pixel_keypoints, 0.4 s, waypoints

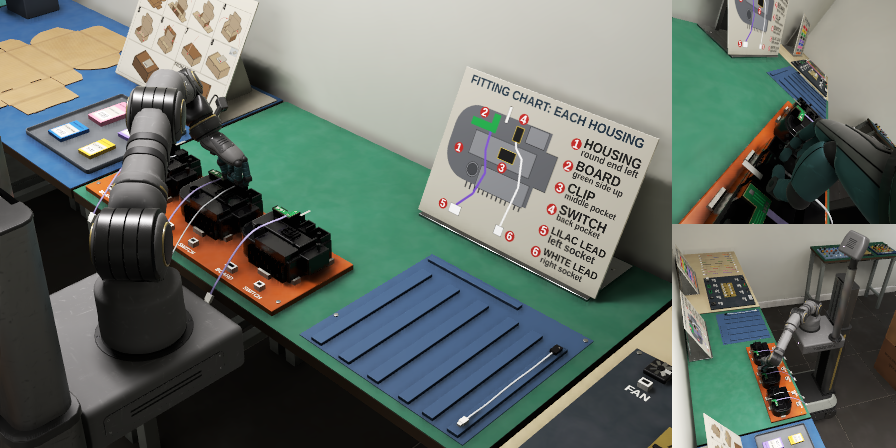R -193 -75 1950, 10 82 57, 69 35 -63, 3, tips 14 27 91, 15 48 92, 5 38 52. Base. Camera 1079, -1 -84 -55

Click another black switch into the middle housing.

R393365502399442500404447502t500508497i502491495m500500500 B500500500
